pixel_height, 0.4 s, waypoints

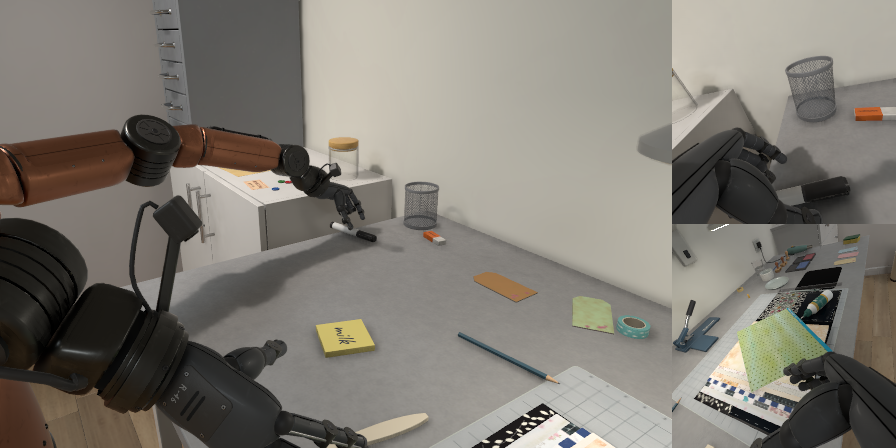R -21 261 315, 54 48 69, 60 36 -72, 81, tips 13 -10 103, 18 89 104, 3 90 105, -11 90 102. L 41 412 1095, 47 85 -23, -43 -1 -90, 38, tips 13 -5 105, 12 -74 105, 5 -37 62, -9 -34 55. Camera 454, 0 36 93, 100 1 0

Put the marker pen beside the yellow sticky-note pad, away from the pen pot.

R311395192 L353220038500501500493t501494500i501508500m500500500r500500500
